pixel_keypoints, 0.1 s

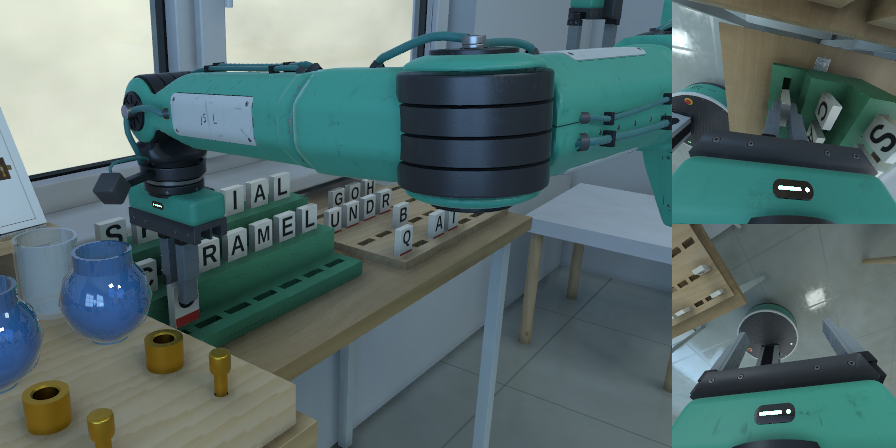R 497 -326 1314, -2 95 32, 78 -19 60, 110. L -177 74 769, -1 94 33, -79 -21 58, 11. Base. Camera 369, 2 -95 -32

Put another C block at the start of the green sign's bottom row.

R759156500732253500768250500 L328455486330603483341610491 B500500500
